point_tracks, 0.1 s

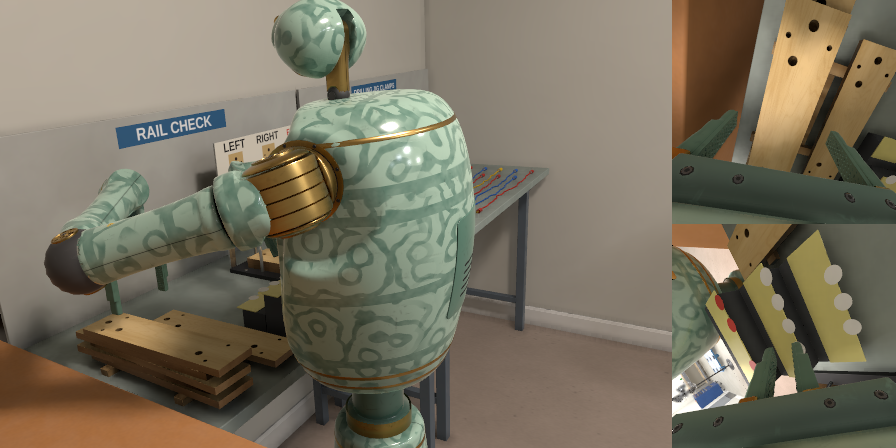R -140 61 1425, 46 85 -24, -48 47 75, 20. L -385 142 1156, 5 95 29, 48 -28 83, 110. Base. Camera 623, -6 -95 -29
0: (256.0, 206.1, 1.453)
1: (280.6, 244.4, 1.410)
2: (273.8, 251.6, 1.440)
10: (130.1, 237.1, 1.121)
11: (163.3, 282.9, 1.210)
12: (113.4, 308.2, 1.102)
base: (0.000, 0.000, 0.000)

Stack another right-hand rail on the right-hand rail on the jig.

0: (254.8, 214.3, 1.461)
1: (285.6, 249.1, 1.427)
2: (277.5, 257.5, 1.452)
10: (133.3, 236.7, 1.124)
11: (167.3, 282.5, 1.212)
12: (116.5, 307.5, 1.105)
